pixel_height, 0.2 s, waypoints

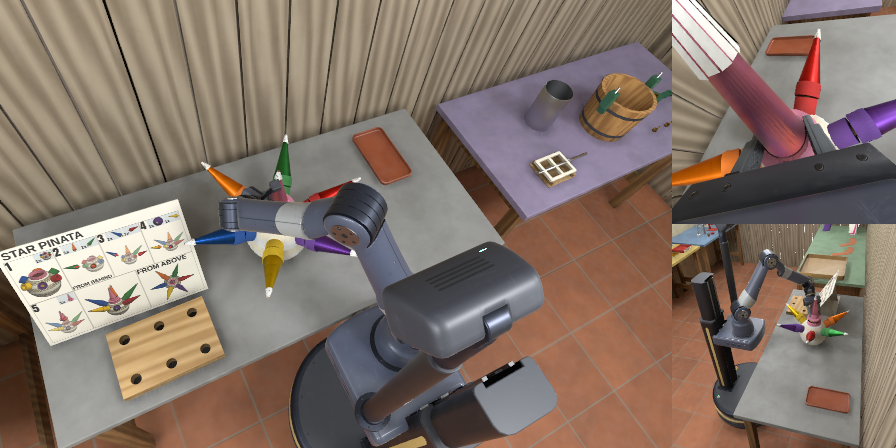R -31 1047 680, 41 67 62, 83 1 -56, 55. Base. Camera 1275, 10 86 51, 99 -12 0

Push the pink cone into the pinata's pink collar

R278202217500500500486 B500500500
